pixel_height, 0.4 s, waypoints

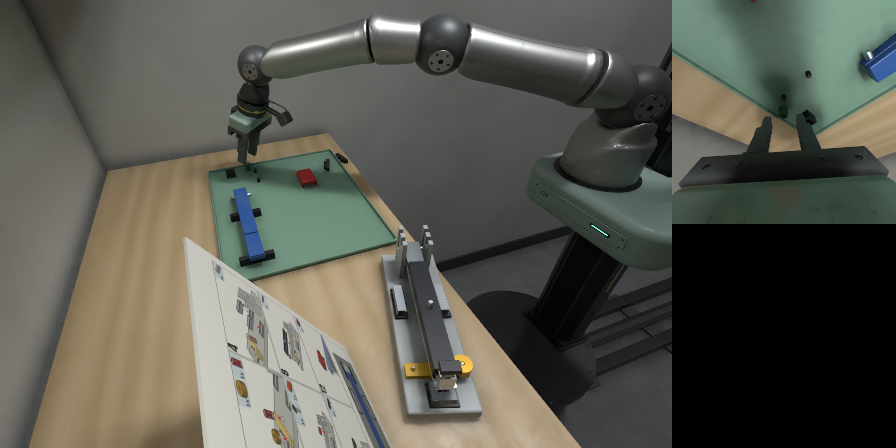R -229 417 812, -28 95 12, -40 0 -92, 34. Camera 469, -2 62 78, 100 2 0

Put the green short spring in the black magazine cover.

R246153050500502500500
